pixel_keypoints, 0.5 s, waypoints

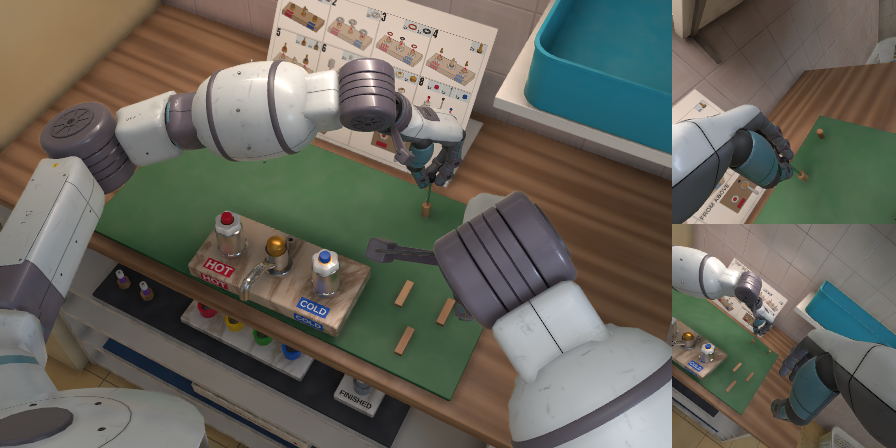R 154 67 792, 2 60 80, 36 -75 55, 42, tips 21 27 153, 30 89 155, 5 90 155. L 159 -82 1211, 2 60 80, -86 41 -29, 4, tips 22 -46 153, 34 -71 155, 9 -69 155. Base. Camera 1043, -1 -60 -80

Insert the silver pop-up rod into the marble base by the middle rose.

R653491499628625498643554501t501500500 L561331446551414451562407450t501491497i499506498m499503498 B500500500
